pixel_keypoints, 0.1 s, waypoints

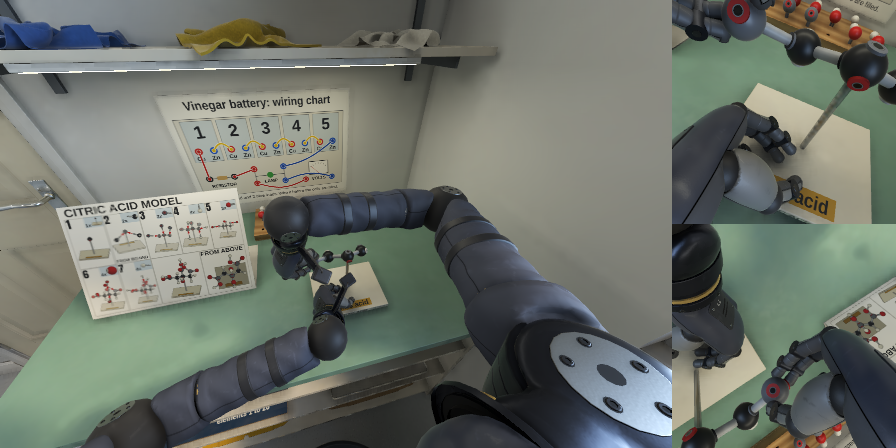R -65 95 554, 40 11 91, -70 67 23, 22, tips 14 28 124, 24 65 126, 6 66 125, -10 43 56, -22 42 51. L 26 200 618, 58 22 79, 73 30 -62, 21, tips 15 -29 124, 24 -65 125, 6 -65 124, -10 -40 66, -21 -39 60. Base. Head -30 39. Camera 582, 0 -77 -63

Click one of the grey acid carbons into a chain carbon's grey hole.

R442559503477550505468561499t500499500i500501500m500501500r500500500l501499501 L481615520514620512501606520t500500500i500500500m497486506r500500499l501500500 B500500501 E501500
